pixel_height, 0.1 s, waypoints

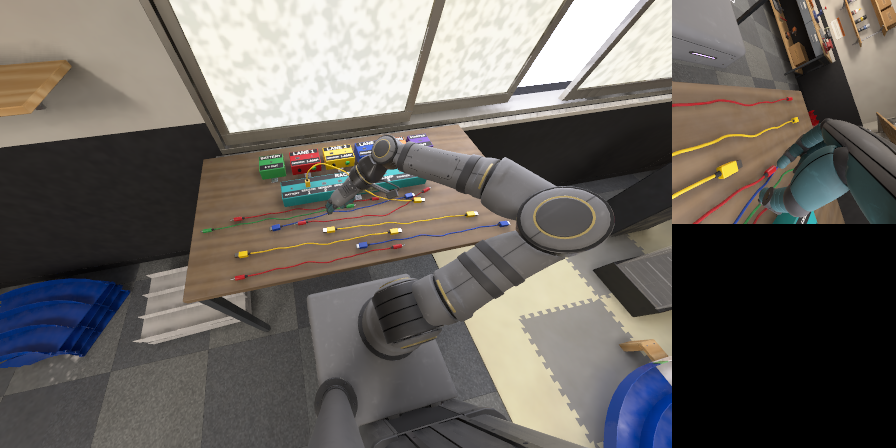R 2 521 378, -19 96 23, -84 -4 -54, 15, tips 12 20 105, 12 59 105, 5 37 62. Base. Camera 626, 0 85 53, 100 0 0

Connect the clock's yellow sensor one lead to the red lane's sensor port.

R364226085474447471499t500501500i500500500m500500500 B500501500
